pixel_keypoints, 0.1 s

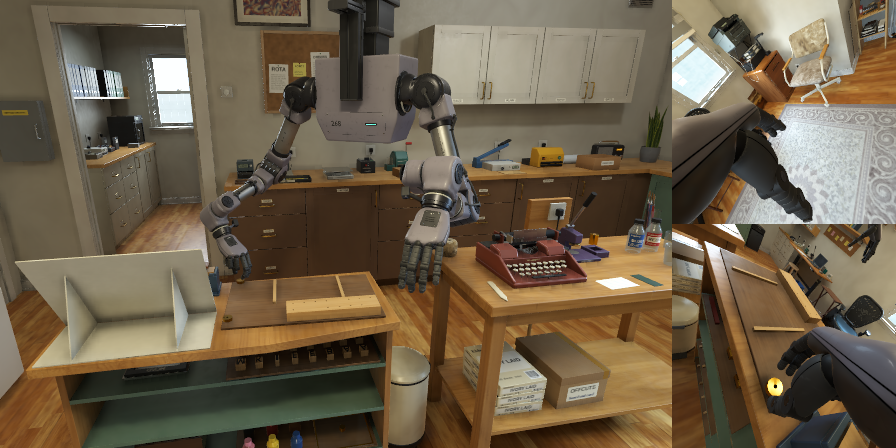R -334 170 1402, 1 95 30, 77 18 -61, 39, tips 15 20 124, 23 74 125, 5 74 126, -11 40 66, -27 38 59. L 169 104 842, 0 95 30, 49 -26 83, 96, tips 15 12 123, 26 -105 124, 5 -106 125, -16 -106 122, -40 -102 103. Base. Camera 1478, -1 -95 -30

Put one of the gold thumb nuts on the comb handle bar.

R401530503400575501409580506t500504500i499496500m500495500r500500500l500500499 L582490500t500500500 B500500500
